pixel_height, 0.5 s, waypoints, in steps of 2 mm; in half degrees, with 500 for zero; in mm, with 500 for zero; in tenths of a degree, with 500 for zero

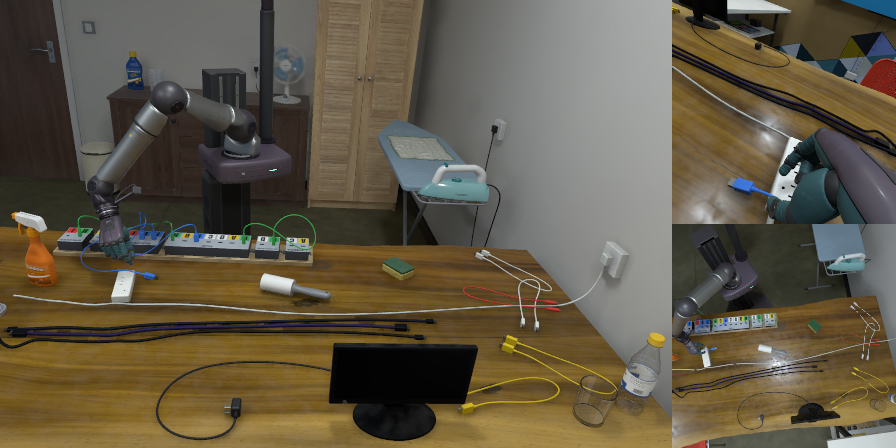R -570 817 1360, 34 94 7, 20 0 -98, 15, tips 15 25 124, 15 68 125, 6 43 74, -10 40 66, -21 39 60. Base. Camera 1647, 3 43 90, 100 -7 0

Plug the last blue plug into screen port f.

R144267397499502500501t500500500i500501500m500500500r500500500l500500500
